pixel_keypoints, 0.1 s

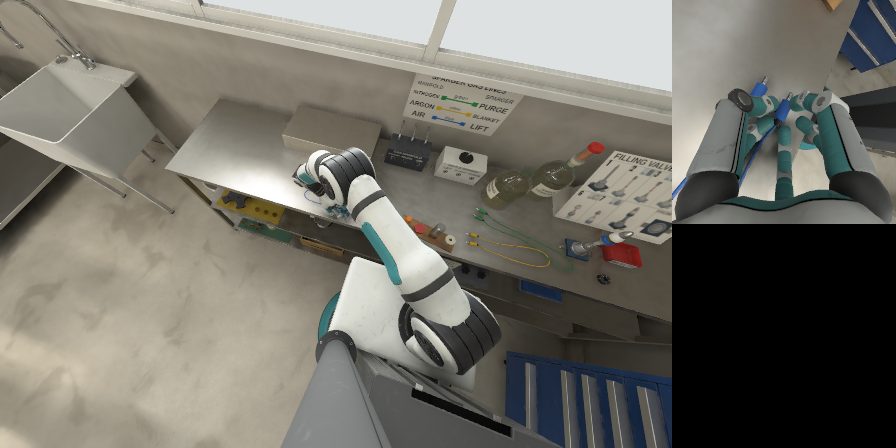R 46 -62 993, 67 48 57, -50 86 -14, 31, tips 0 -24 147, 23 -8 147, 14 19 146, -12 18 146, -20 -7 146. Base. Camera 908, 0 -40 -92

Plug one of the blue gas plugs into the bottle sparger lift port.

R491456503513470503506488502t500501500i499501500m500500500r497501502l497500501 B500500500
